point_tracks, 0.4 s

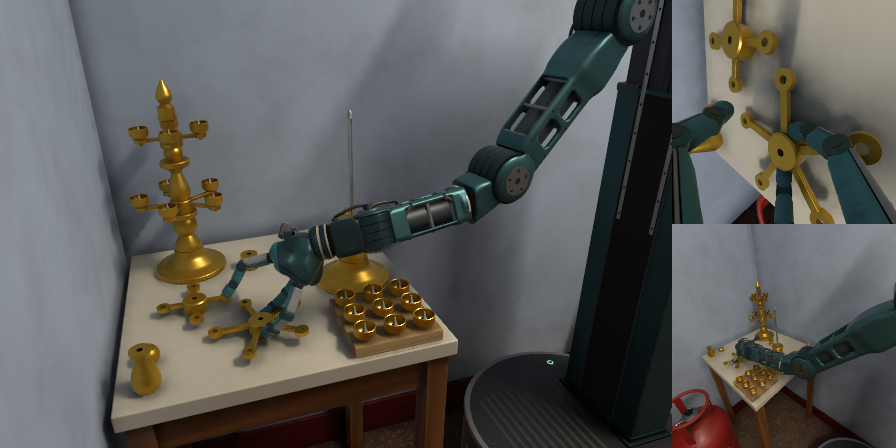R -129 152 902, -57 79 23, 82 57 10, 66, tips 0 -65 153, 12 7 156, -38 22 153. Base. Camera 1252, -3 -91 -41
0: (298.9, 257.3, 0.875)
1: (239.3, 297.0, 0.898)
2: (280.8, 324.5, 0.907)
3: (0.000, -0.065, 0.153)
4: (0.012, 0.007, 0.156)
5: (-0.038, 0.022, 0.153)
base: (0.000, 0.000, 0.000)

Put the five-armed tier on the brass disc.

0: (299.1, 251.5, 0.871)
1: (242.7, 293.9, 0.895)
2: (277.1, 316.8, 0.902)
3: (0.000, -0.066, 0.153)
4: (0.002, 0.002, 0.151)
5: (-0.024, 0.014, 0.150)
